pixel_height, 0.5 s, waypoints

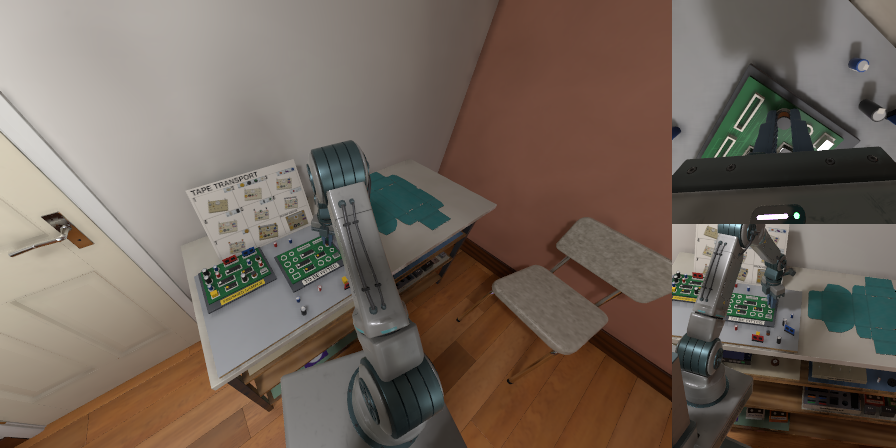R -34 680 606, 0 100 0, 96 0 -29, 15. Base. Camera 726, 0 69 72, 100 0 0

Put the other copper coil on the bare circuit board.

R327240050500500500515 B500500500
